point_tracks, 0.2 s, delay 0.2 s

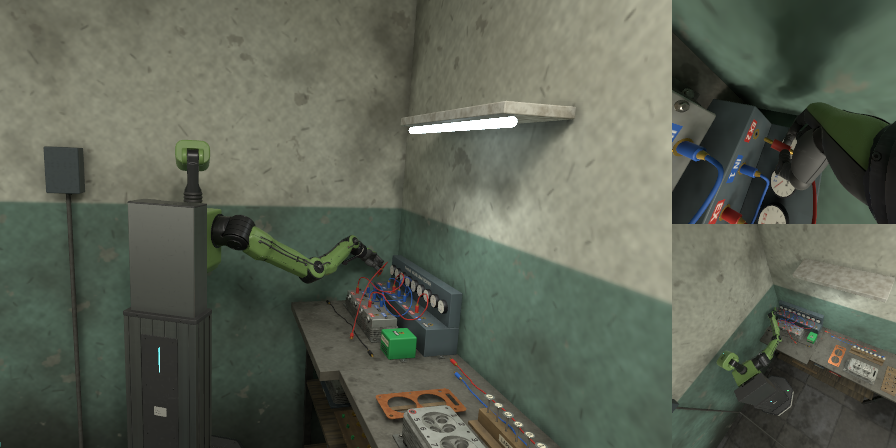R 220 223 2040, 74 66 -13, 23 -6 97, 0, tips 18 39 106, 19 61 108, 7 46 62, -10 43 56. Base. Camera 1513, 5 -99 -16
0: (362.8, 253.5, 2.056)
1: (381.8, 270.9, 2.030)
2: (382.3, 270.2, 2.050)
3: (0.018, 0.039, 0.106)
4: (0.019, 0.061, 0.108)
5: (0.007, 0.046, 0.062)
6: (-0.010, 0.043, 0.056)
base: (0.000, 0.000, 0.000)

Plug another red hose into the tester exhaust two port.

0: (365.6, 260.2, 2.073)
1: (386.8, 274.7, 2.059)
2: (386.7, 273.8, 2.079)
3: (0.021, 0.060, 0.090)
4: (0.023, 0.039, 0.092)
5: (0.007, 0.045, 0.062)
